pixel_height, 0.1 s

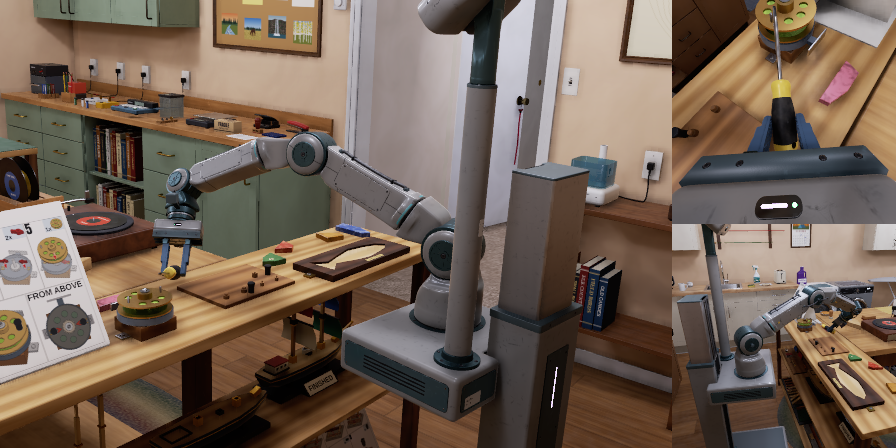R -352 602 1649, 0 75 -66, -100 -1 -1, 33. Base. Camera 658, 1 28 96, 100 -4 0

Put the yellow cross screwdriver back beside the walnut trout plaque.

R192264057504507499494 B500500500
